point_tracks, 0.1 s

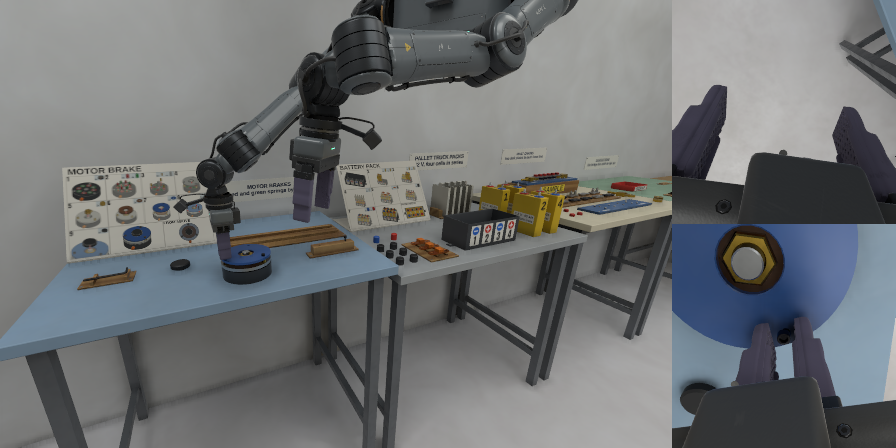R -290 74 819, 0 95 31, 43 28 -86, 17. L -41 -30 563, -12 93 35, 33 -30 90, 82. Base. Camera 1238, 0 -95 -31
0: (218.7, 207.1, 0.782)
1: (222.9, 249.1, 0.835)
2: (224.6, 254.1, 0.803)
10: (318.4, 137.6, 0.521)
11: (322.3, 199.6, 0.609)
12: (299.7, 213.9, 0.517)
base: (0.000, 0.000, 0.000)

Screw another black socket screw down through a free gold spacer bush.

0: (218.7, 207.1, 0.782)
1: (222.4, 248.7, 0.837)
2: (225.1, 254.6, 0.800)
10: (318.5, 137.5, 0.521)
11: (322.4, 199.6, 0.608)
12: (299.8, 213.9, 0.517)
